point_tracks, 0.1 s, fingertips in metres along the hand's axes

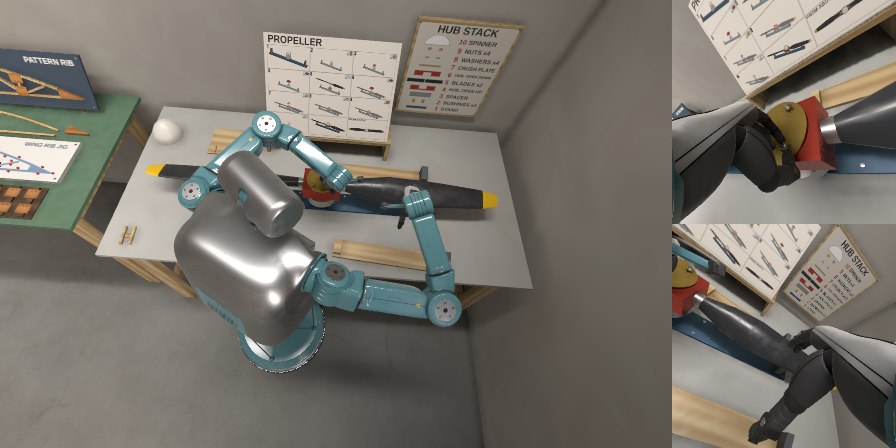R 230 -50 1067, -4 47 88, 31 -83 46, 96, tips 15 -22 118, 21 115 118, 4 117 120. L -31 -144 1247, -4 48 88, 45 79 -41, 8, tips 18 -30 106, 18 -63 108, 7 -43 73. Base. Camera 1199, 4 -47 -88
0: (412.2, 188.0, 0.961)
1: (399.3, 222.4, 1.040)
2: (406.6, 194.6, 1.094)
3 thumb: (0.015, -0.022, 0.118)
4 index: (0.021, 0.115, 0.118)
5 middle: (0.004, 0.117, 0.120)
10: (327.8, 167.3, 1.142)
11: (328.7, 189.1, 1.241)
12: (325.6, 183.9, 1.253)
13 thumb: (0.018, -0.030, 0.106)
14 index: (0.018, -0.063, 0.108)
15 middle: (0.007, -0.043, 0.073)
base: (0.000, 0.000, 0.000)

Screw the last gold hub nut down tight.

0: (412.3, 188.0, 0.961)
1: (399.3, 222.5, 1.040)
2: (406.7, 194.6, 1.094)
3 thumb: (0.015, -0.023, 0.118)
10: (327.9, 167.3, 1.142)
11: (328.6, 188.9, 1.242)
12: (325.8, 184.2, 1.252)
13 thumb: (0.018, -0.033, 0.106)
14 index: (0.018, -0.060, 0.108)
15 middle: (0.007, -0.043, 0.074)
